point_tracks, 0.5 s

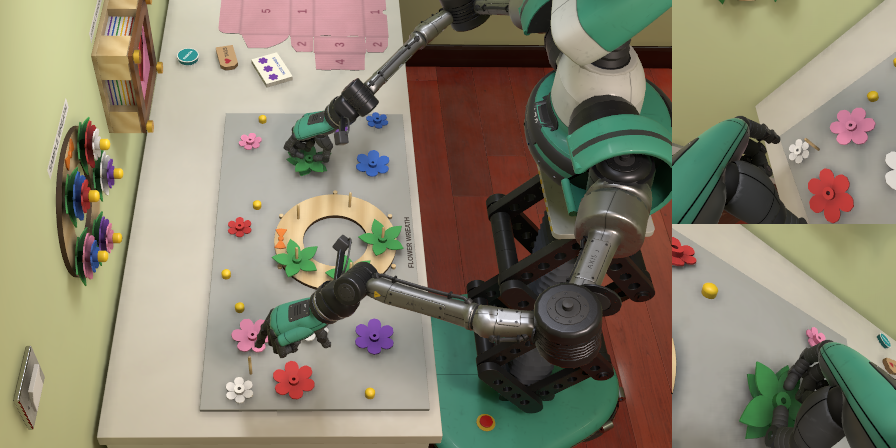R -61 -144 2024, -3 64 77, -98 -17 10, 9, tips 18 30 106, 18 64 108, 7 43 74, -10 41 66, -21 40 59. L -77 208 1575, -2 64 77, 100 0 3, 72, tips 15 12 123, 15 -105 124, 6 -44 75, -10 -40 66, -21 -39 60. Base. Camera 1491, 2 -64 -77
0: (308.1, 119.7, 1.932)
1: (314.0, 159.7, 2.022)
2: (301.4, 157.6, 2.025)
3: (0.018, 0.030, 0.106)
4: (0.018, 0.064, 0.108)
5: (0.007, 0.043, 0.074)
6: (-0.010, 0.041, 0.066)
7: (-0.021, 0.040, 0.059)
10: (289.9, 302.3, 1.483)
11: (317.3, 341.7, 1.576)
12: (264.6, 342.1, 1.573)
13: (0.015, 0.012, 0.123)
14: (0.015, -0.105, 0.124)
15: (0.006, -0.044, 0.075)
16: (-0.010, -0.040, 0.066)
17: (-0.021, -0.039, 0.060)
base: (0.000, 0.000, 0.000)

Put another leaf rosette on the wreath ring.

0: (308.3, 120.5, 1.934)
1: (313.6, 160.3, 2.024)
2: (302.2, 158.4, 2.027)
4: (0.018, 0.059, 0.107)
5: (0.007, 0.043, 0.072)
6: (-0.010, 0.041, 0.065)
7: (-0.021, 0.040, 0.058)
10: (290.0, 302.4, 1.483)
11: (317.3, 341.8, 1.576)
12: (264.8, 342.1, 1.573)
14: (0.015, -0.106, 0.124)
15: (0.006, -0.043, 0.075)
17: (-0.021, -0.038, 0.060)
